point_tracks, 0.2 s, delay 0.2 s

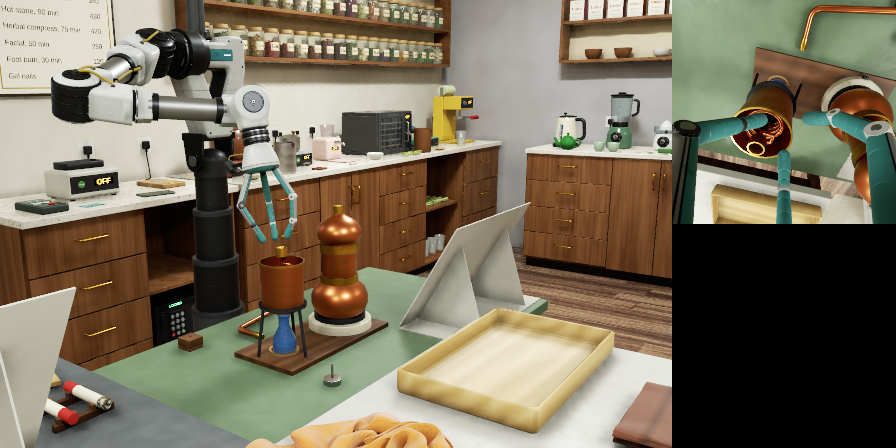R -135 26 1448, 18 98 1, 82 -16 55, 47, tips 0 -28 200, 26 15 200, -26 15 200. Base. Camera 1292, -1 -98 -20
0: (263.2, 180.9, 1.446)
1: (259.9, 237.3, 1.429)
2: (286.4, 232.1, 1.466)
3: (0.000, -0.028, 0.200)
4: (0.026, 0.015, 0.200)
5: (-0.026, 0.015, 0.200)
base: (0.000, 0.000, 0.000)

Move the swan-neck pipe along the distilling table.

0: (260.4, 187.3, 1.488)
1: (262.6, 241.2, 1.476)
2: (274.7, 238.5, 1.510)
3: (0.000, -0.015, 0.196)
4: (0.009, 0.005, 0.195)
5: (-0.009, 0.005, 0.195)
